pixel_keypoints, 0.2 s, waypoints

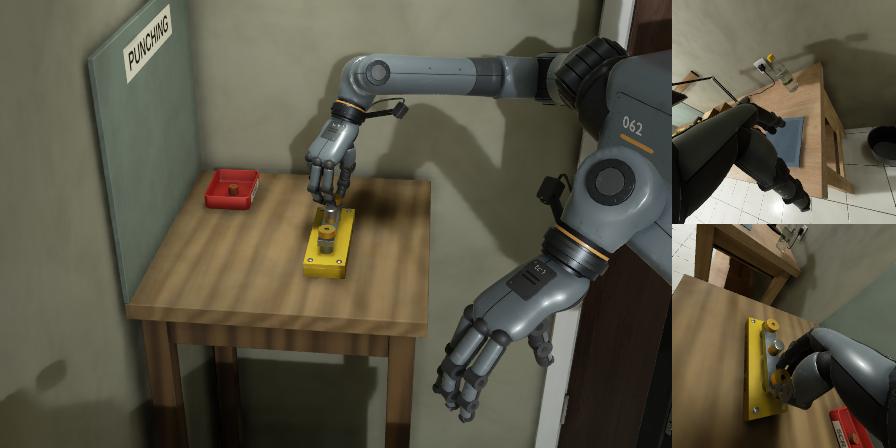R -3 -53 1574, 0 86 50, -63 39 -67, 20, tips 16 29 123, 25 65 124, 6 65 124, -14 43 56. L 164 151 873, 0 86 50, 90 -22 38, 96, tips 17 13 122, 29 -106 123, 6 -107 125, -18 -107 121. Base. Camera 822, 0 -87 -50

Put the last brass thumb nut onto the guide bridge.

R498366501504454494492456508t503522493i499489496m500488495r500499501 L672572500 B500500500
